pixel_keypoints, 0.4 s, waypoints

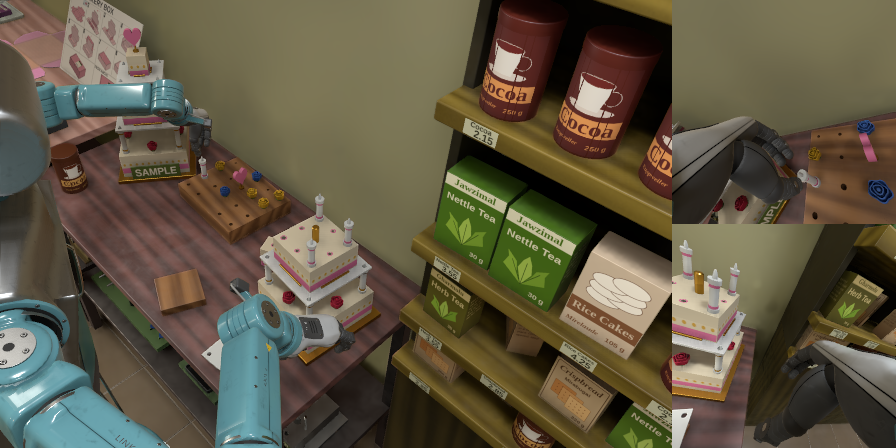R -42 209 967, -12 53 84, 95 -17 24, 78, tips 15 0 124, 21 93 125, 4 93 125. L -341 -195 1451, -3 73 68, -14 67 -73, 27, tips 15 -26 124, 24 -68 125, 7 -68 125. Base. Camera 1007, 3 -73 -68

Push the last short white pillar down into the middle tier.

R481642500444694499503673501t500500500i500500500m500499500 L359331513362400513368384512t500500500i500499500m500500500 B500500500
